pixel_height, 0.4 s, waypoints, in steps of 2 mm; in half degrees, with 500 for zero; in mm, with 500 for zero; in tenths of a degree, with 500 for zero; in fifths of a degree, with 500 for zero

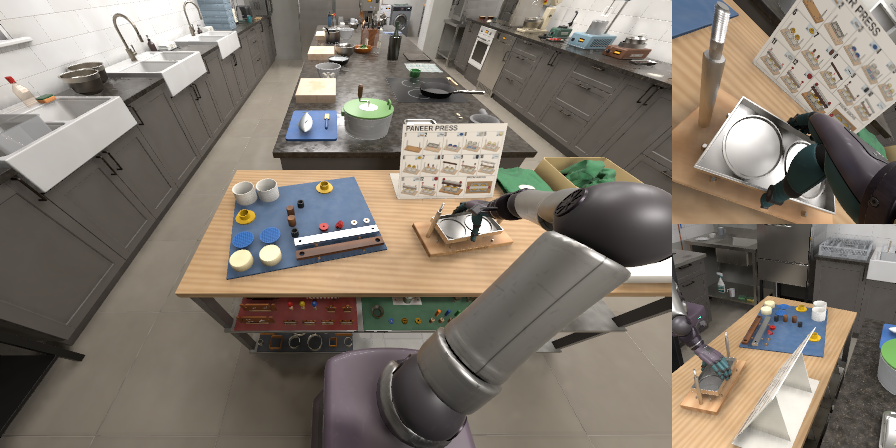R 457 597 531, 0 100 0, -11 0 99, 96, tips 14 -14 122, 22 108 123, 4 109 124, -12 111 119, -28 102 103. Base. Head 0 48. Camera 1511, 0 74 67, 100 0 0

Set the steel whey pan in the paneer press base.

R463225454500503500497t499542502i499467505m500480502r500488503l500501500 B500500500
